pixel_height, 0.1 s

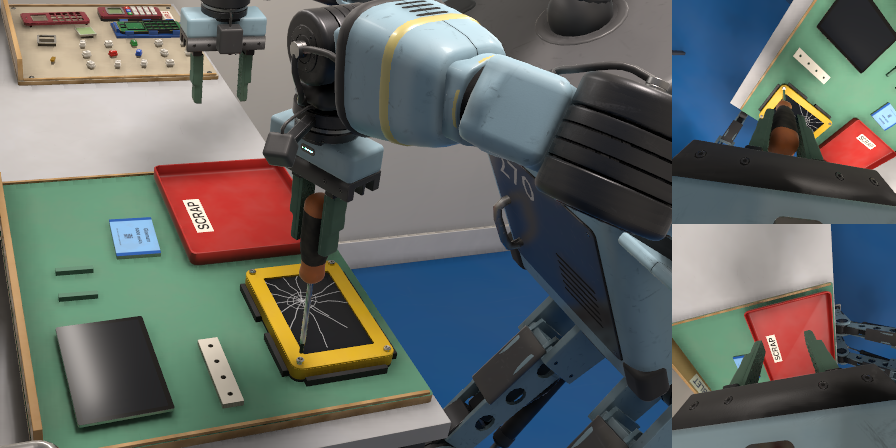R -101 543 1230, 1 100 2, 93 -2 36, 56. L 41 500 803, 2 100 1, -73 0 69, 29. Base. Camera 708, 7 52 85, 99 -13 0

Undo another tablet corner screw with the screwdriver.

R219091165 L312227212500531500471 B500500500
